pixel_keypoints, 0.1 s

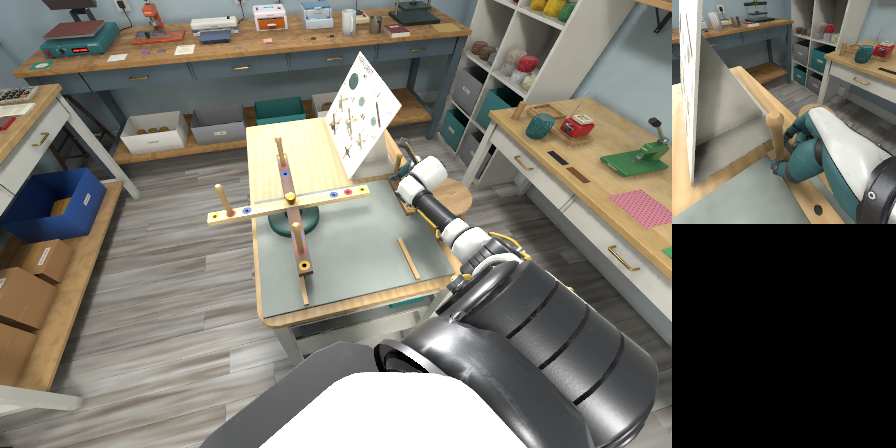R 208 -171 918, -48 19 86, 63 -61 48, 17, tips 15 24 124, 15 69 126, 6 44 74, -10 40 66, -22 39 59. Base. Head -37 52. Camera 668, 0 -62 -79

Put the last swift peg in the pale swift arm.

R586404500558427503561421497t500505500i500494500m500500500r500500500l500500500 B500500500
